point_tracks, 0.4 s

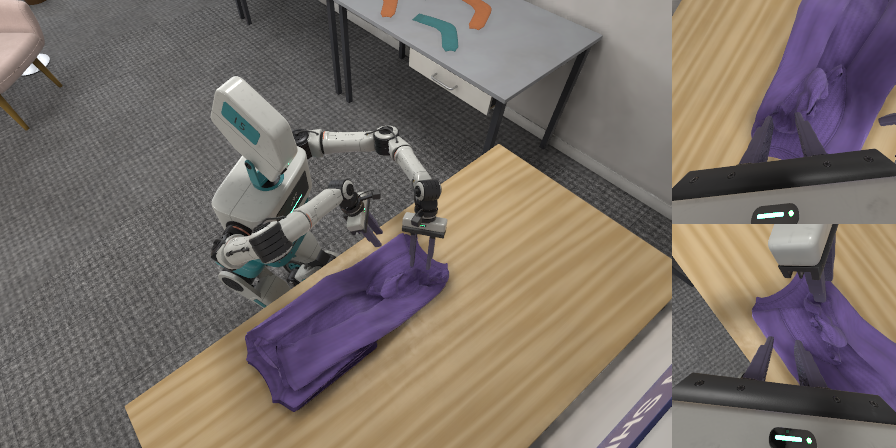R 138 45 1418, 48 55 68, -14 81 -57, 38. L 272 127 1380, 1 88 48, -93 -17 32, 40. Base. Camera 2097, -8 -57 -82
0: (360.7, 216.0, 1.336)
1: (377.4, 229.2, 1.434)
2: (375.9, 243.9, 1.401)
10: (422.8, 230.1, 1.323)
11: (410.1, 260.7, 1.390)
12: (428.7, 264.4, 1.371)
base: (0.000, 0.000, 0.000)

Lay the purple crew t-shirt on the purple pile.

0: (370.5, 211.4, 1.373)
1: (387.6, 224.2, 1.468)
2: (386.4, 238.4, 1.435)
10: (433.7, 230.7, 1.325)
11: (420.0, 262.2, 1.387)
12: (440.4, 264.9, 1.372)
